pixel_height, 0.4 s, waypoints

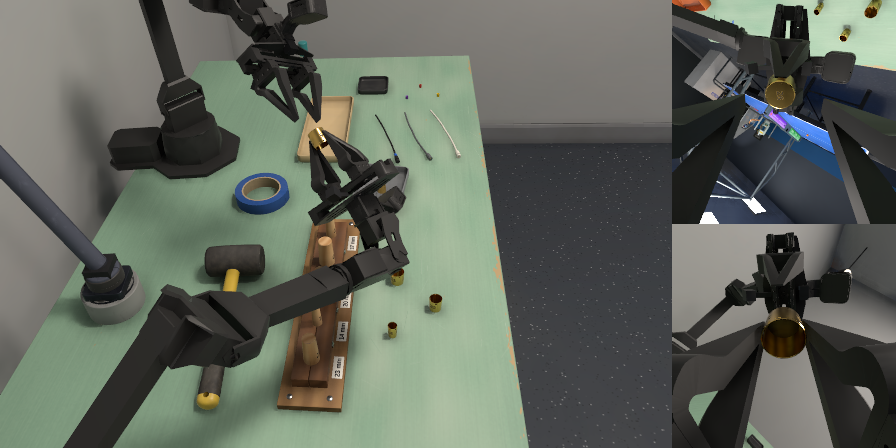R -55 489 754, -44 -58 68, 74 -66 -9, 26. L -78 458 791, 43 57 -70, 52 48 71, 54. Camera 774, -5 65 76, 100 7 0

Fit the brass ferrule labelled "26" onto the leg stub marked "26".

R321142285500500500490 L315130299503498500491
